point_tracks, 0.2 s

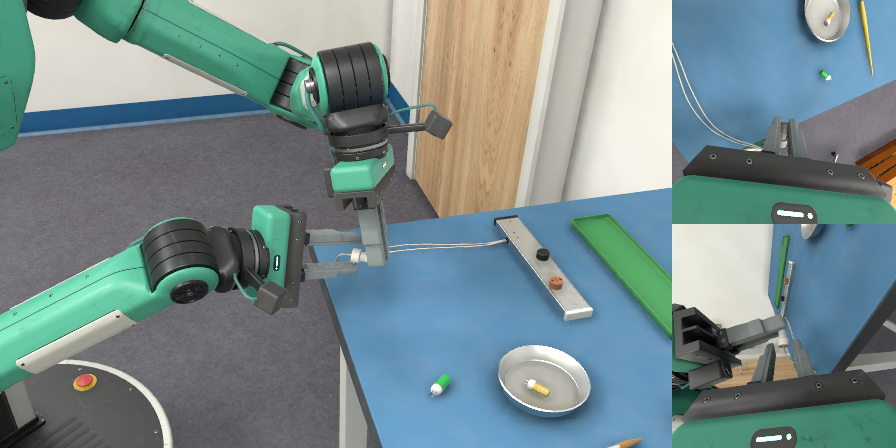R 13 36 875, 86 -2 51, -11 97 22, 26. L 50 35 862, 17 94 29, -28 33 -90, 11. Camera 610, 0 -82 -57
0: (255.4, 257.0, 0.814)
1: (348.1, 234.2, 0.870)
2: (343.9, 270.8, 0.880)
10: (360.9, 154.6, 0.827)
11: (373.8, 256.8, 0.848)
12: (379.7, 247.2, 0.876)

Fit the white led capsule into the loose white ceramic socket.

0: (245.8, 257.8, 0.808)
1: (339.8, 234.6, 0.864)
2: (335.7, 271.5, 0.874)
10: (360.9, 154.5, 0.827)
11: (374.1, 256.2, 0.850)
12: (379.4, 247.6, 0.875)
